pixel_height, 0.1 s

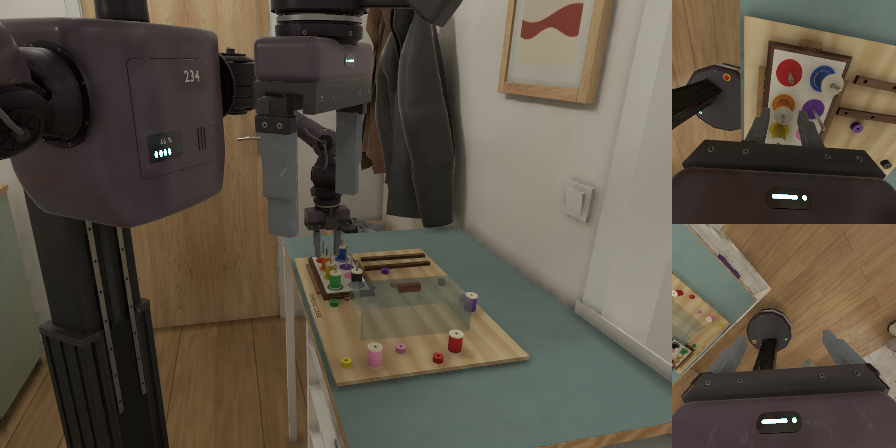R -12 108 369, 0 100 0, -40 0 -92, 110. L -19 484 1137, 0 100 0, 96 0 29, 40. Base. Camera 559, 0 34 94, 100 -1 0

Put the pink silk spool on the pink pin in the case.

R318197451500500500500 L326240108500500500500
